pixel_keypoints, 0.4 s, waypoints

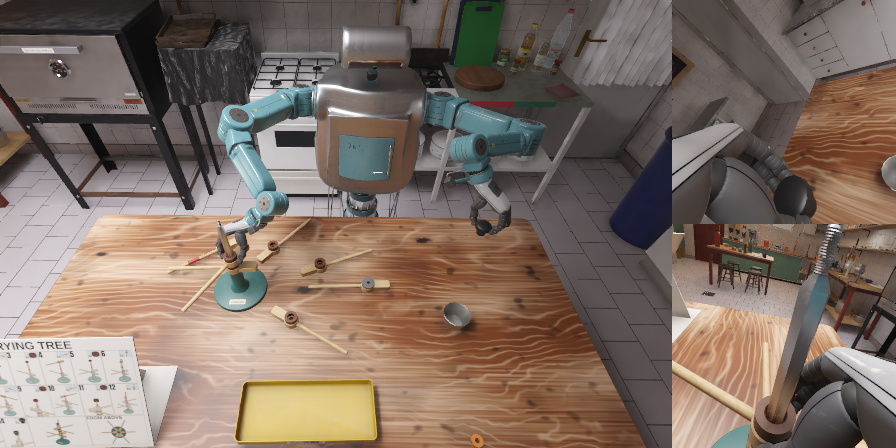R -309 97 1031, -19 92 35, -91 -29 28, 37, tips 15 18 124, 21 71 125, 4 70 125. L 400 4 945, 0 69 72, -81 -43 40, 33, tips 15 -22 124, 21 -71 125, 4 -69 125. Base. Camera 979, 0 -69 -73

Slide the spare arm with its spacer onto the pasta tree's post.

R398491501405552499386541502t500493500i500508500m500509500 L661451500640497497653505503t502480495i499514497m500505499 B500500500
